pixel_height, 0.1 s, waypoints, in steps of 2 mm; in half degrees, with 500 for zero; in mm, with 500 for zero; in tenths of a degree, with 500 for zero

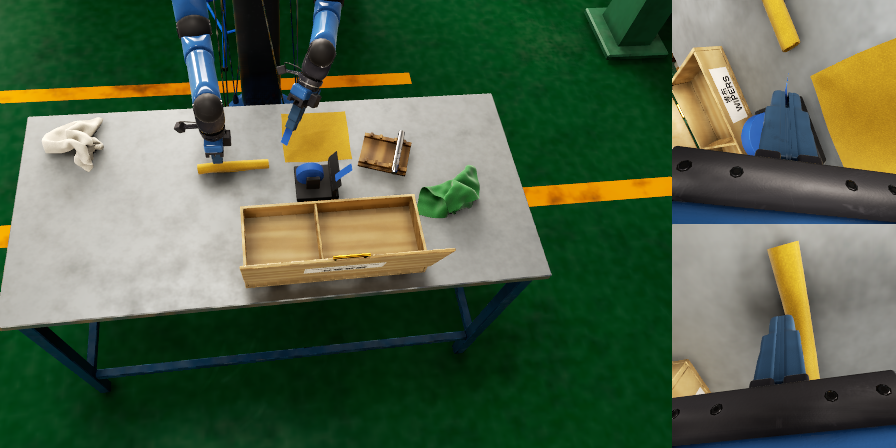R -238 1380 955, 0 100 0, -11 0 99, 0. L -28 1322 1045, -34 79 -51, 45 62 65, 1. Base. Camera 2312, 7 88 48, 100 -8 0

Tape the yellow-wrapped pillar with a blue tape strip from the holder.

R217158466500500500500 L276125490495481504499 B500500500
